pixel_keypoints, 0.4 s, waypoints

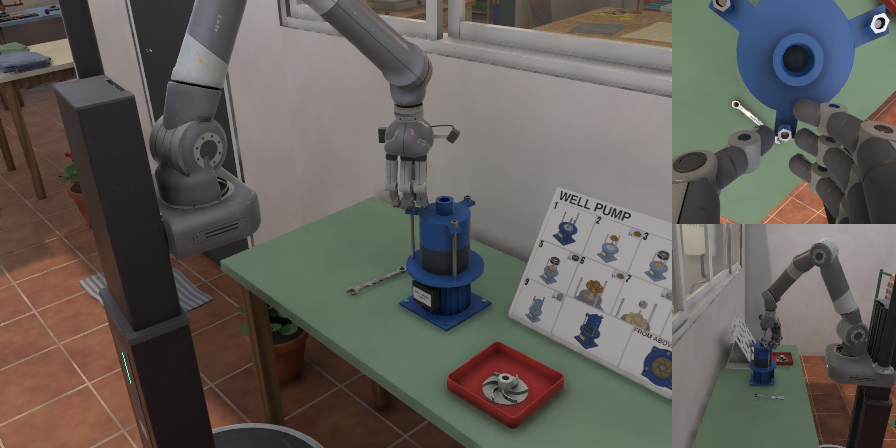R 163 -62 1465, 8 89 45, -30 46 -84, 18, tips 0 -21 176, 30 17 177, 0 20 179, -30 17 178. Camera 891, -8 -89 -45

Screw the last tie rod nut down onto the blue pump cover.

R572378500568451501580461499t500499500i500502501m500500500r500503501
